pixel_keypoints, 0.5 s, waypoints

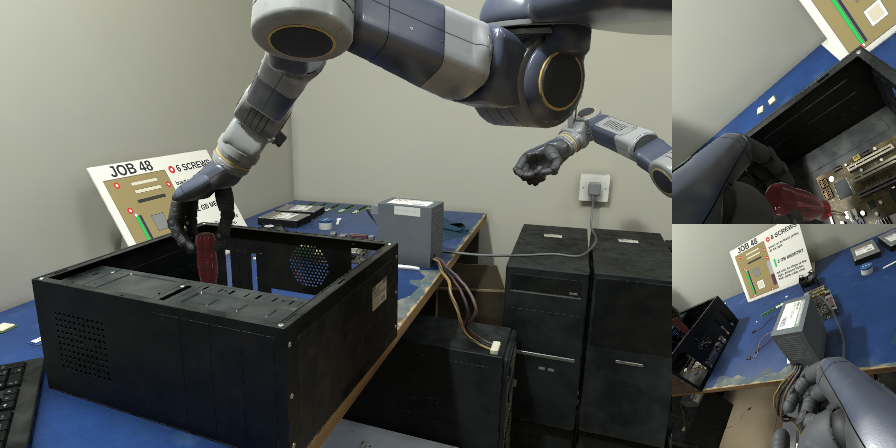R 467 -108 1235, -30 67 -68, -86 12 50, 7, tips 17 31 106, 18 63 108, 6 44 74, -10 40 66, -21 39 59. L -204 32 848, 1 99 16, 95 4 -31, 23, tips 15 -30 124, 22 -67 125, 3 -68 125, -13 -62 121, -28 -65 109. Base. Camera 411, -2 -97 -24

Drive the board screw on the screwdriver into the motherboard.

R700385500i499501500m500500500r500500500l500500500 L371417495375532492369527504t504463482i499521493m501516493r500500500l500499500 B500500500
